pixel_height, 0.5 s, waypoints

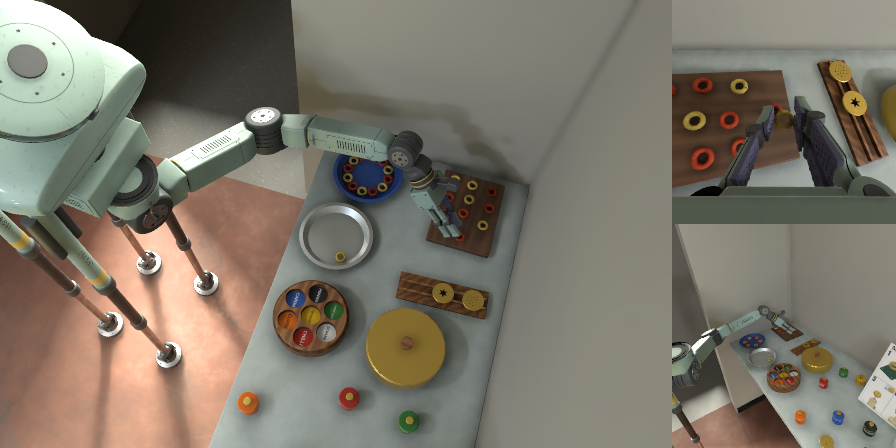R 303 1401 681, 54 71 -45, -48 -18 -86, 25. Base. Camera 1473, 1 90 44, 100 -1 0

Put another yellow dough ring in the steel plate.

R378212077512505498499 B500500500
